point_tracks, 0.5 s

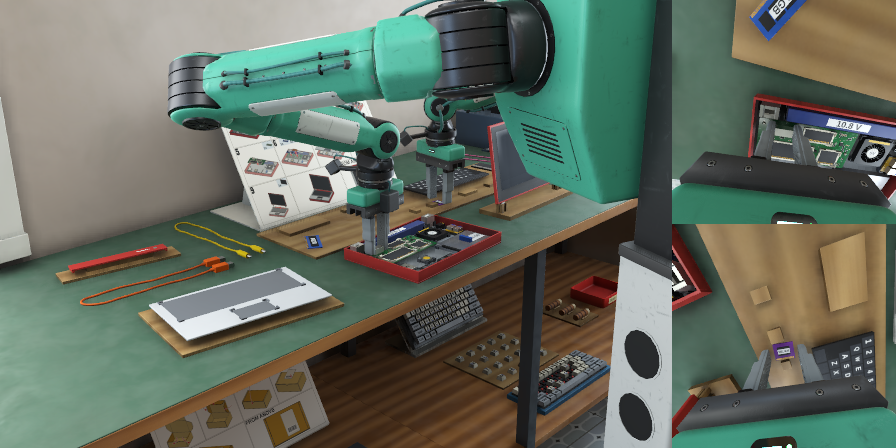R 232 -64 1813, 3 94 34, -57 -26 78, 40. L 77 40 1531, 3 94 34, 69 -27 67, 25. Base. Camera 582, -3 -94 -34
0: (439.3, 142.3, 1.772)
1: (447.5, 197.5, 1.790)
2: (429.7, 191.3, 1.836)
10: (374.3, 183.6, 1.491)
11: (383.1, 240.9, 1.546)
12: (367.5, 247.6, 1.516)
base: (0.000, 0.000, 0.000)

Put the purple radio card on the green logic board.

0: (439.6, 145.2, 1.775)
1: (447.8, 200.4, 1.793)
2: (430.0, 194.0, 1.839)
10: (374.0, 186.2, 1.492)
11: (381.8, 243.8, 1.546)
12: (368.4, 249.6, 1.519)
